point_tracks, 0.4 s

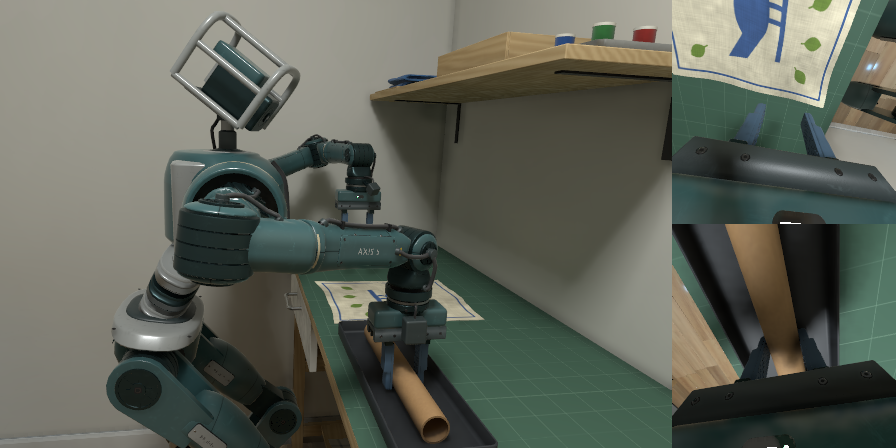R 104 240 748, -3 98 20, 98 -1 18, 39. L 53 32 1248, -3 98 17, -99 0 -17, 51. Base. Camera 396, 4 -98 -19
0: (406.5, 304.4, 0.724)
1: (383.8, 378.7, 0.742)
2: (419.9, 376.3, 0.753)
10: (357.3, 189.4, 1.227)
11: (342.1, 235.5, 1.242)
12: (368.7, 235.4, 1.254)
base: (0.000, 0.000, 0.000)

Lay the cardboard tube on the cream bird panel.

0: (407.4, 283.9, 0.723)
1: (385.3, 358.7, 0.742)
2: (420.1, 356.6, 0.752)
10: (357.3, 189.4, 1.227)
11: (342.1, 235.6, 1.242)
12: (368.8, 235.5, 1.254)
